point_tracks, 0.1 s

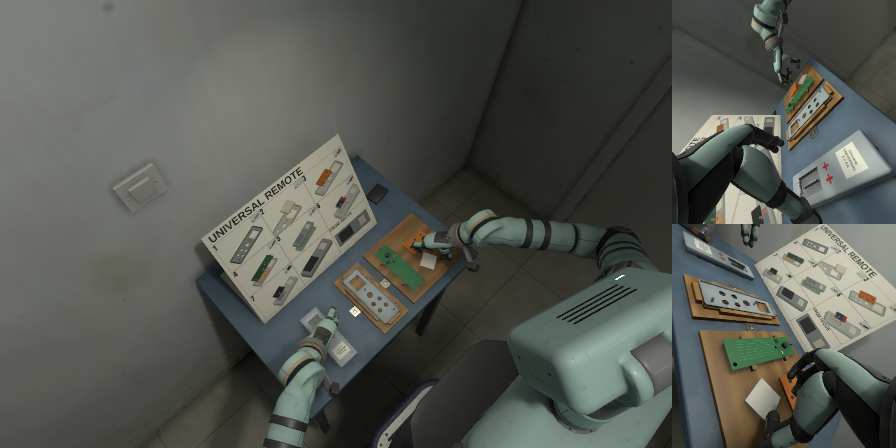R 250 84 1196, 3 50 86, -94 -28 20, 31, tips 12 9 91, 13 69 92, 5 37 62. L -27 256 1062, -10 24 97, -46 85 -26, 81, tips 13 10 103, 18 -89 104, 3 -89 105. Base. Camera 1126, -3 -50 -86
0: (436.9, 232.9, 1.092)
1: (438.9, 257.7, 1.191)
2: (420.0, 252.1, 1.201)
3: (0.012, 0.009, 0.091)
4: (0.013, 0.069, 0.092)
5: (0.005, 0.037, 0.062)
10: (327.9, 331.4, 0.946)
11: (313.5, 351.3, 1.049)
12: (333.4, 312.4, 1.075)
13: (0.013, 0.010, 0.103)
14: (0.018, -0.089, 0.104)
15: (0.003, -0.089, 0.105)
base: (0.000, 0.000, 0.000)

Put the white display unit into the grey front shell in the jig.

0: (436.9, 233.4, 1.095)
1: (439.0, 258.1, 1.193)
2: (420.1, 252.5, 1.203)
4: (0.012, 0.070, 0.092)
10: (327.9, 331.3, 0.946)
11: (313.5, 351.3, 1.049)
12: (333.4, 312.3, 1.075)
